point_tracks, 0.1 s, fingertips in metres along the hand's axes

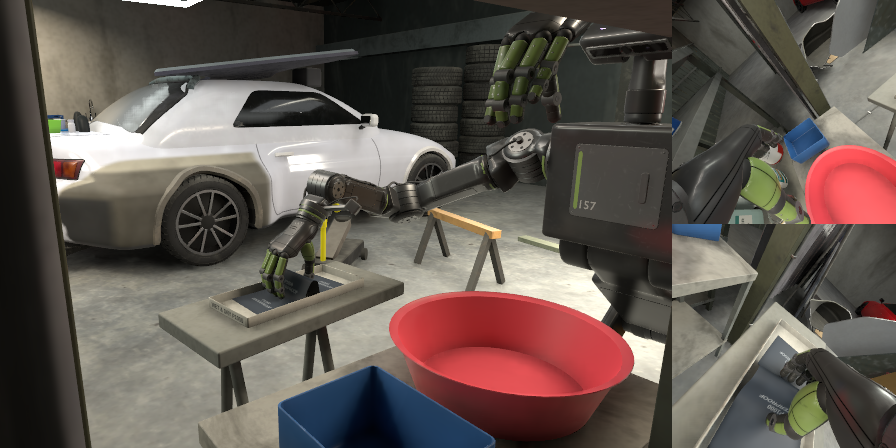R -86 130 1024, 0 97 24, -73 16 -67, 55, tips 15 13 125, 21 83 125, 4 83 125, -12 85 122, -27 85 110. L 223 -129 583, 0 97 23, 80 -14 58, 96, tips 15 12 123, 21 -106 124, 4 -106 125, -13 -107 122, -28 -104 102. Camera 398, 0 -97 -23
0: (291.7, 229.6, 0.995)
1: (306.8, 281.7, 1.049)
2: (278.3, 290.8, 0.999)
3 thumb: (0.015, 0.013, 0.125)
4 index: (0.021, 0.083, 0.125)
5 middle: (0.004, 0.083, 0.125)
6 ring: (-0.012, 0.085, 0.122)
7 little: (-0.027, 0.085, 0.110)
10: (534.8, 2.2, 0.556)
11: (552.7, 111.9, 0.617)
12: (495.2, 113.2, 0.550)
13 thumb: (0.015, 0.012, 0.123)
14 index: (0.021, -0.106, 0.124)
15 middle: (0.004, -0.106, 0.125)
16 ring: (-0.013, -0.107, 0.122)
17 little: (-0.028, -0.104, 0.102)

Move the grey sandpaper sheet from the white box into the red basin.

0: (292.3, 231.2, 0.997)
1: (307.9, 283.0, 1.051)
2: (278.9, 292.5, 1.000)
3 thumb: (0.015, 0.015, 0.125)
4 index: (0.021, 0.082, 0.125)
5 middle: (0.004, 0.084, 0.126)
6 ring: (-0.012, 0.080, 0.122)
7 little: (-0.028, 0.086, 0.110)
10: (534.5, 2.5, 0.555)
11: (552.4, 112.2, 0.617)
12: (494.8, 113.5, 0.550)
